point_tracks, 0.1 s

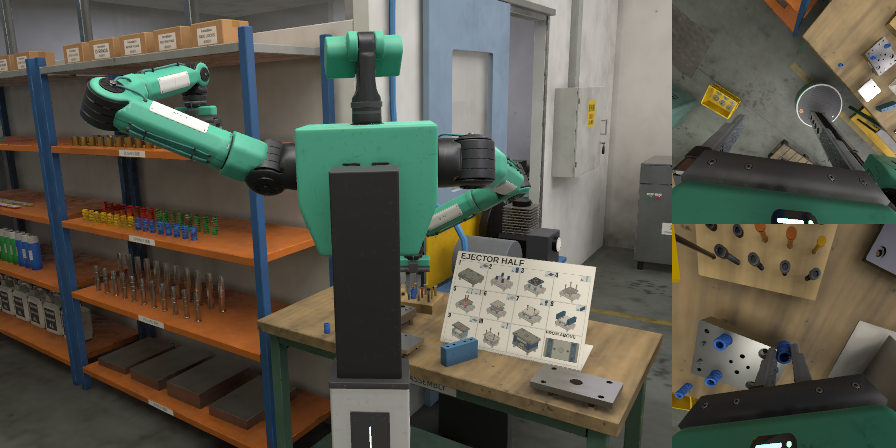R 268 230 1988, 4 98 21, 99 -2 -11, 21. L -399 -220 1678, 4 98 21, 99 -2 -10, 110. Base. Camera 773, -4 -98 -22
0: (412.1, 256.1, 1.962)
1: (406.5, 289.5, 1.990)
2: (418.4, 289.5, 1.985)
10: (194.7, 105.8, 1.653)
11: (220.1, 147.0, 1.672)
12: (176.9, 148.3, 1.685)
base: (0.000, 0.000, 0.000)

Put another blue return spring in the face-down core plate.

0: (403.6, 257.2, 1.952)
1: (401.1, 290.8, 1.978)
2: (406.9, 290.8, 1.976)
10: (194.8, 105.8, 1.653)
11: (220.1, 147.0, 1.672)
12: (177.0, 148.3, 1.685)
